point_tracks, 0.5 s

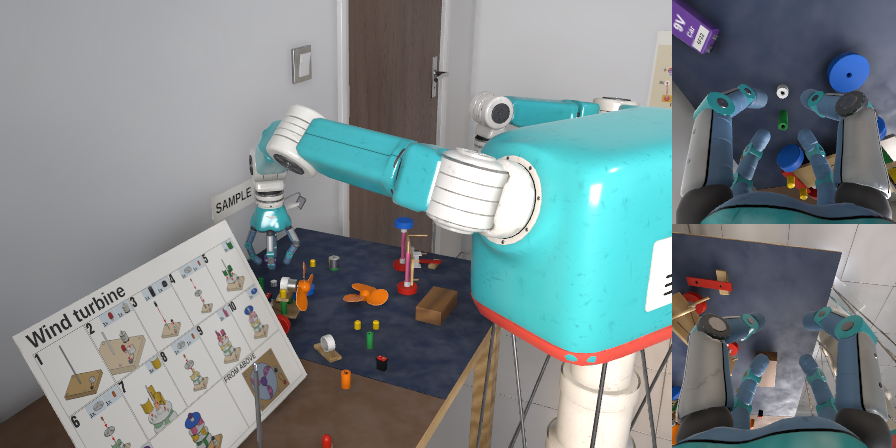R 317 -33 1502, 1 93 36, 39 33 -86, 48, tips 0 -31 123, 31 0 123, 0 31 123, -31 0 123. L -136 76 1501, 1 93 38, 100 -2 2, 45, tips 0 29 123, 29 0 123, 0 -29 123, -29 0 123. Base. Camera 689, -1 -93 -37
0: (487.0, 153.6, 1.458)
1: (474.1, 202.8, 1.531)
2: (492.2, 212.8, 1.472)
3: (0.000, -0.031, 0.123)
4: (0.031, 0.000, 0.123)
5: (0.000, 0.031, 0.123)
6: (-0.031, 0.000, 0.123)
10: (269.3, 205.9, 1.456)
11: (286.7, 258.0, 1.502)
12: (256.4, 258.5, 1.500)
13: (0.000, 0.029, 0.123)
14: (0.029, 0.000, 0.123)
15: (0.000, -0.029, 0.123)
16: (-0.029, 0.000, 0.123)
base: (0.000, 0.000, 0.000)

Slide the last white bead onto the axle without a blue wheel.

0: (486.8, 153.6, 1.458)
1: (473.9, 202.9, 1.531)
2: (492.1, 212.8, 1.472)
5: (0.000, 0.030, 0.123)
10: (269.7, 219.7, 1.470)
11: (283.8, 270.9, 1.516)
12: (259.9, 271.3, 1.515)
13: (0.000, 0.021, 0.123)
14: (0.023, 0.000, 0.123)
15: (0.000, -0.022, 0.123)
16: (-0.023, 0.000, 0.123)
